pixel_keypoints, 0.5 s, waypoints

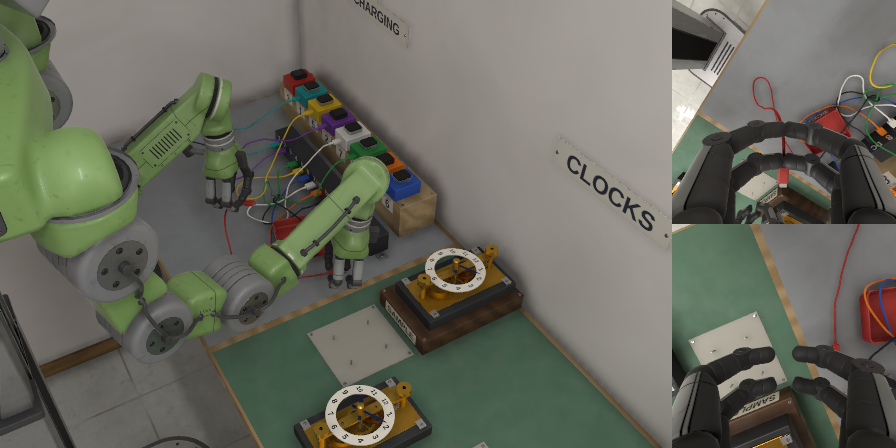R 4 103 1448, -19 71 67, -14 -70 70, 16, tips 18 -16 130, 18 16 130, -18 16 130, -18 -16 130. L -211 -42 1507, 8 76 65, 36 -63 69, 0, tips 19 5 131, 18 -5 132, -18 -7 130, -18 7 130. Base. Camera 1966, -1 -74 -68

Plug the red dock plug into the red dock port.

R499485577485554574484533575t500499499i500500500m500501499r500500500 L382333547396398546395407546t500485488i500524481m500519486r500480485 B500500500
